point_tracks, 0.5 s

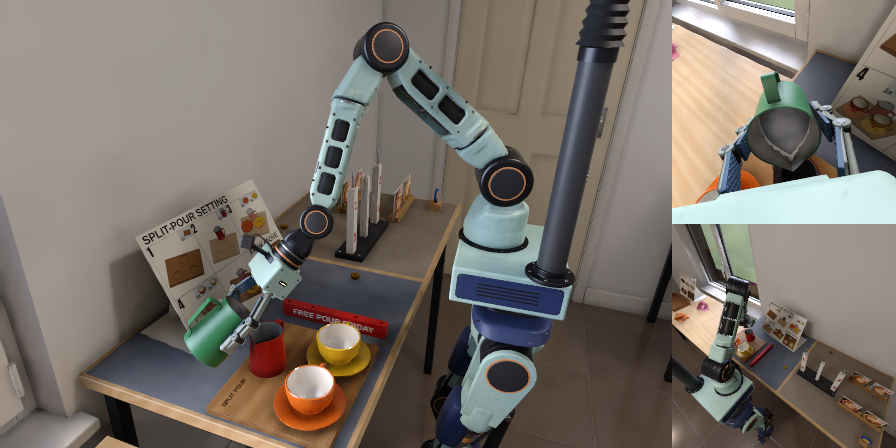R -220 207 973, -66 75 5, -42 -42 81, 87. Base. Camera 734, 1 -91 -42
0: (263.1, 282.4, 0.967)
1: (230.3, 344.5, 0.930)
2: (217.3, 312.5, 1.016)
base: (0.000, 0.000, 0.000)

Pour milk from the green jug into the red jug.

0: (263.5, 281.8, 0.967)
1: (229.4, 341.0, 0.936)
2: (218.5, 314.2, 1.008)
